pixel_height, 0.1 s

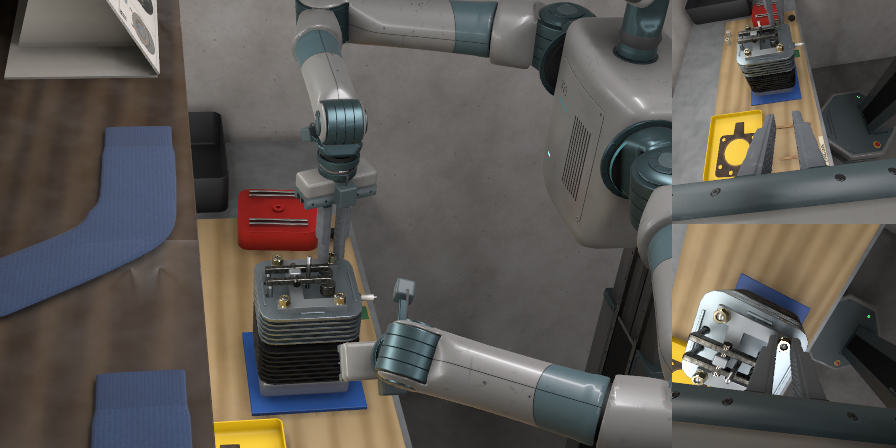R 65 1159 1540, 0 100 -1, 90 1 44, 18. L 117 1068 1163, -11 71 70, 99 0 15, 24. Base. Camera 1394, 4 58 81, 100 -6 0

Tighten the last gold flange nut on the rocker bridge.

R330251234500501499482 L370363326500500500500 B500500500
